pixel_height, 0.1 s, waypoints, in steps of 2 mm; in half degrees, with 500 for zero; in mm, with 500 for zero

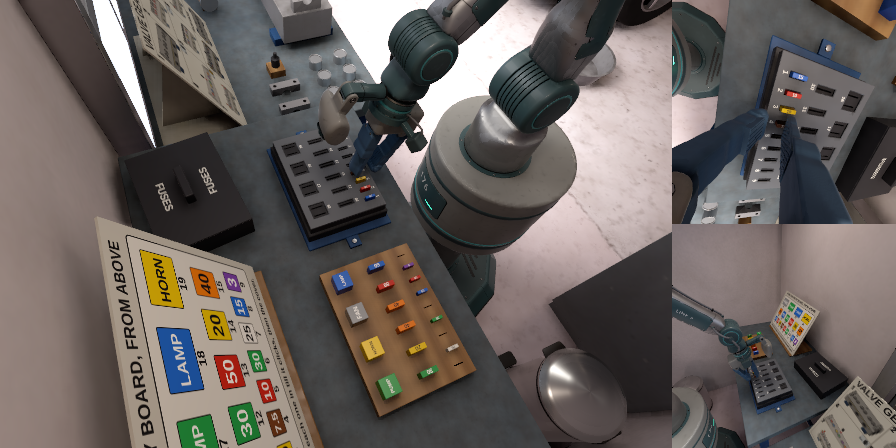R 85 596 453, -25 96 -11, -89 -27 -38, 21. Camera 1524, 6 88 48, 100 -7 0

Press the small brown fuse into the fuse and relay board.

R358165467500501499500
